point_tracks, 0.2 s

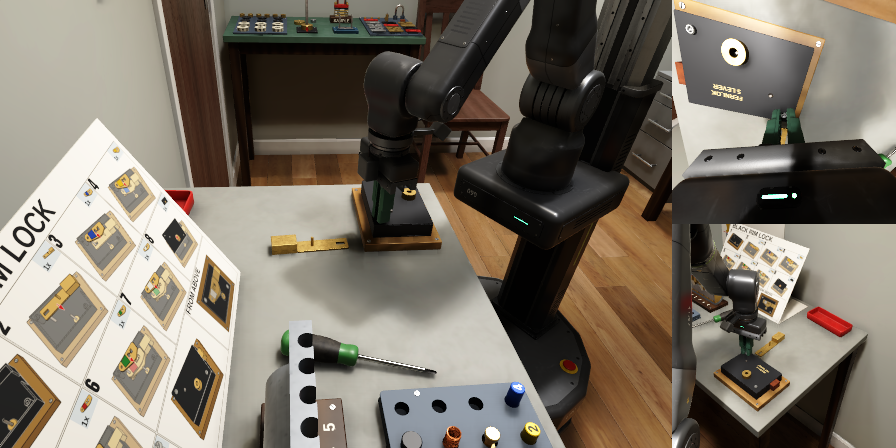R 78 -19 770, -4 81 58, 40 55 -73, 8. Base. Camera 489, 3 -81 -58
0: (388.0, 148.2, 0.700)
1: (376.3, 207.6, 0.780)
2: (384.1, 216.2, 0.759)
base: (0.000, 0.000, 0.000)

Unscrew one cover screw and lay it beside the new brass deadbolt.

0: (387.7, 148.4, 0.701)
1: (374.4, 209.3, 0.777)
2: (386.9, 214.6, 0.765)
